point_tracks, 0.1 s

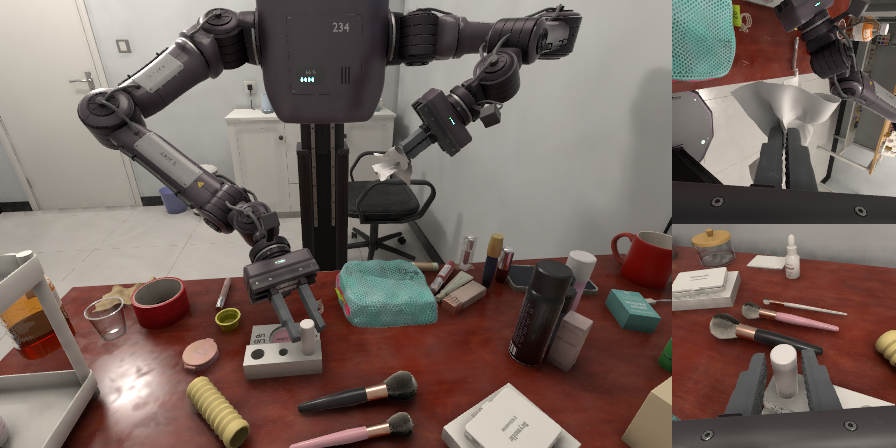R -44 153 493, 47 72 -51, -86 23 -46, 30. L 115 -122 618, -76 60 23, -64 -66 -39, 3. Base. Camera 428, -1 -89 -45
0: (274.7, 262.6, 0.553)
1: (319.9, 320.5, 0.504)
2: (289.6, 333.0, 0.481)
10: (452.2, 112.6, 0.590)
11: (393.9, 152.2, 0.614)
12: (400.9, 161.3, 0.623)
base: (0.000, 0.000, 0.000)

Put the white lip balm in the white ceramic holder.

0: (273.0, 258.5, 0.556)
1: (317.9, 315.6, 0.507)
2: (287.7, 327.9, 0.484)
10: (452.2, 112.5, 0.590)
11: (393.4, 151.6, 0.613)
12: (401.3, 161.8, 0.623)
